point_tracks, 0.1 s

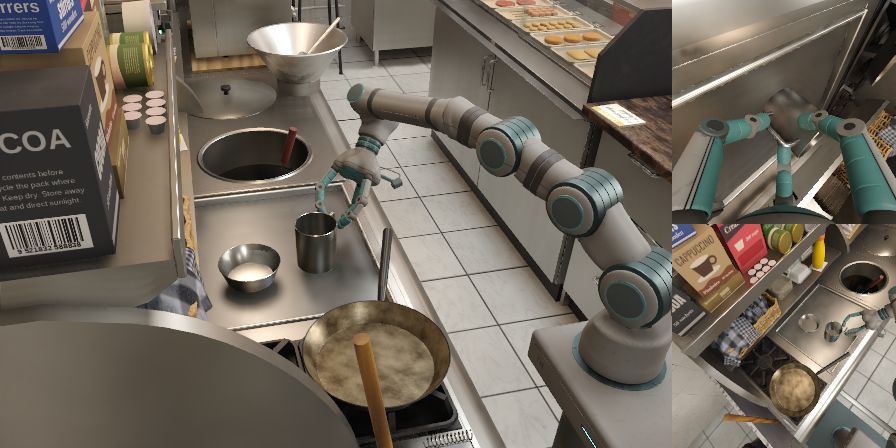R 3 -15 1587, -39 91 -17, -34 -31 -89, 45, tips 0 -33 179, 28 16 179, -28 16 178. Camera 1840, 0 -82 -57
0: (355.3, 172.5, 1.607)
1: (340.7, 220.8, 1.616)
2: (331.7, 212.3, 1.558)
3: (0.000, -0.033, 0.179)
4: (0.028, 0.016, 0.179)
5: (-0.028, 0.016, 0.178)

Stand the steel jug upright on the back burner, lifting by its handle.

0: (354.4, 172.4, 1.607)
1: (339.9, 220.9, 1.616)
2: (330.9, 212.3, 1.558)
5: (-0.028, 0.016, 0.179)
